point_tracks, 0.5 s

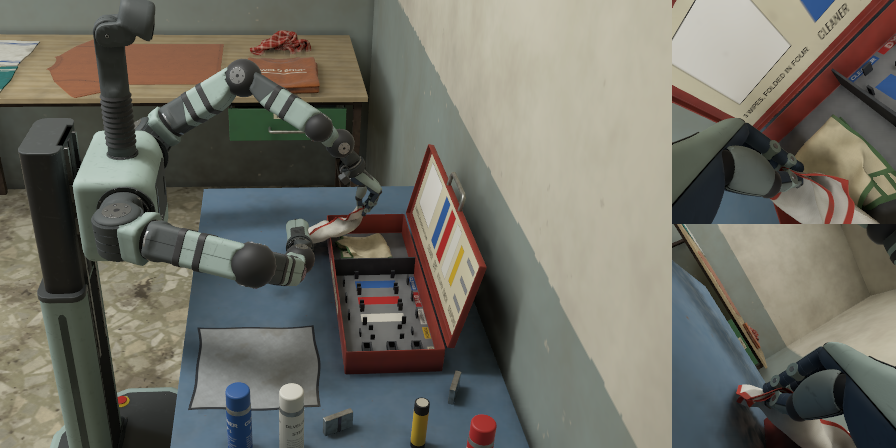R -100 39 2010, 6 27 96, -14 -95 28, 0, tips 12 33 105, 21 39 105, 3 42 106, -11 39 103. L 72 -32 2015, -19 86 47, -96 -6 -28, 0, tips 9 -31 105, 19 -37 104, 3 -41 107, -11 -38 102. Base. Camera 1132, 3 -86 -52
0: (290.6, 225.6, 1.895)
1: (296.3, 242.0, 2.007)
2: (295.3, 234.5, 2.013)
3: (0.012, 0.033, 0.105)
4: (0.021, 0.039, 0.105)
5: (0.003, 0.042, 0.106)
6: (-0.011, 0.039, 0.103)
10: (373.1, 168.5, 1.959)
11: (359.4, 210.3, 2.013)
12: (366.8, 210.8, 2.018)
13: (0.009, -0.031, 0.105)
14: (0.019, -0.037, 0.104)
15: (0.003, -0.041, 0.107)
16: (-0.011, -0.038, 0.102)
base: (0.000, 0.000, 0.000)

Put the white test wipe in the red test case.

0: (290.6, 229.2, 1.892)
1: (296.7, 247.0, 2.002)
2: (295.7, 239.6, 2.009)
3: (0.015, 0.053, 0.097)
4: (0.017, 0.031, 0.100)
5: (0.004, 0.035, 0.102)
6: (-0.011, 0.039, 0.102)
10: (373.3, 170.0, 1.961)
11: (359.2, 211.6, 2.014)
12: (366.6, 212.2, 2.020)
13: (0.014, -0.047, 0.100)
14: (0.017, -0.032, 0.102)
15: (0.004, -0.034, 0.104)
